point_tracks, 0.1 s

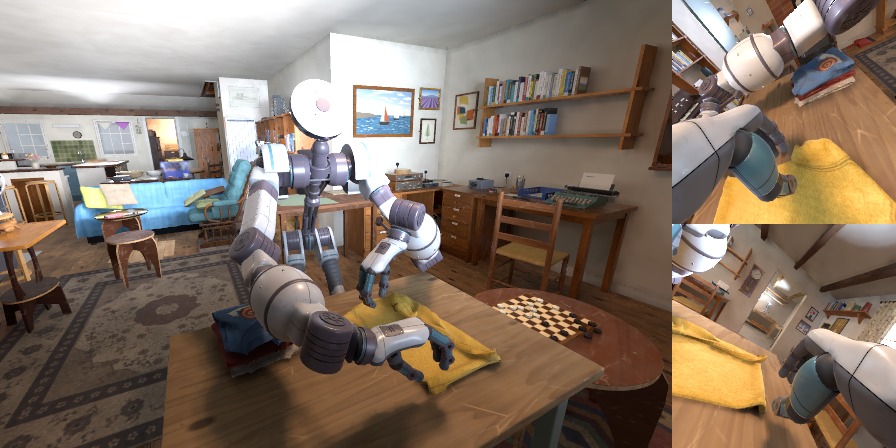R 194 299 634, 56 75 35, 80 -60 2, 35, tips 21 30 153, 30 86 154, 6 86 155. L 113 206 863, 2 96 28, 70 -21 68, 42, tips 21 -27 153, 30 -89 155, 6 -90 155. Base. Camera 1308, -2 -96 -27
0: (399.3, 328.9, 0.592)
1: (416.3, 372.6, 0.634)
2: (436.9, 356.7, 0.635)
3: (0.021, 0.030, 0.153)
4: (0.030, 0.086, 0.154)
5: (0.006, 0.086, 0.155)
10: (375.2, 255.7, 0.830)
11: (380.9, 290.7, 0.884)
12: (367.6, 298.7, 0.842)
13: (0.021, -0.027, 0.153)
14: (0.030, -0.089, 0.155)
15: (0.006, -0.090, 0.155)
base: (0.000, 0.000, 0.000)

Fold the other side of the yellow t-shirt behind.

0: (400.4, 334.2, 0.594)
1: (417.7, 377.3, 0.635)
2: (438.2, 361.3, 0.636)
3: (0.021, 0.031, 0.153)
4: (0.030, 0.085, 0.154)
5: (0.006, 0.085, 0.155)
10: (371.2, 258.1, 0.831)
11: (377.4, 292.8, 0.886)
12: (363.8, 301.0, 0.843)
13: (0.022, -0.026, 0.153)
15: (0.006, -0.089, 0.155)
